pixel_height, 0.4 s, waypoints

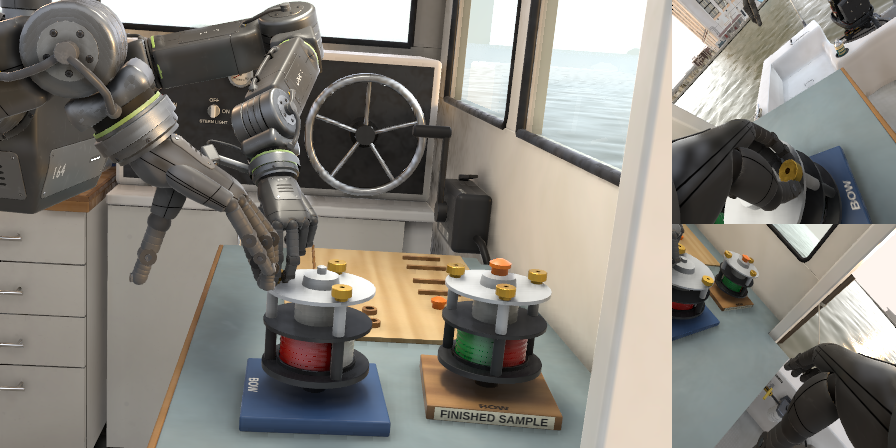R -96 199 643, 0 100 1, 97 0 23, 81, tips 13 -10 103, 18 89 104, 3 90 105, -11 90 102, -24 88 86. L -56 294 980, 0 100 0, -41 0 91, 15, tips 13 -27 104, 20 -57 105, 4 -53 105, -8 -34 48, -18 -34 43. Base. Camera 467, 2 23 97, 100 -7 0

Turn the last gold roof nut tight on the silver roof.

R201272268500500500500 L272270173499546500485t501477490i498515495m501512495r500500500l500500500 B500500500
